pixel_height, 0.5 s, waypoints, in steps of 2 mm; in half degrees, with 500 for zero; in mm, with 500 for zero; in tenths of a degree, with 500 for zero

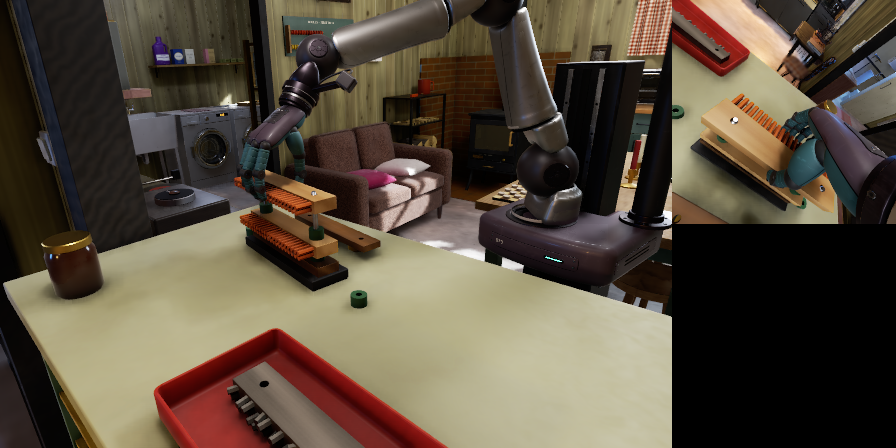R -105 197 710, 0 100 0, -73 0 -68, 64, tips 15 7 124, 21 87 126, 3 86 126, -12 84 121, -28 84 109. Base. Camera 1294, -1 35 94, 100 4 0

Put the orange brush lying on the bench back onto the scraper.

R281204533500500500485t500521498i499489500m500493499r500497500 B500500500
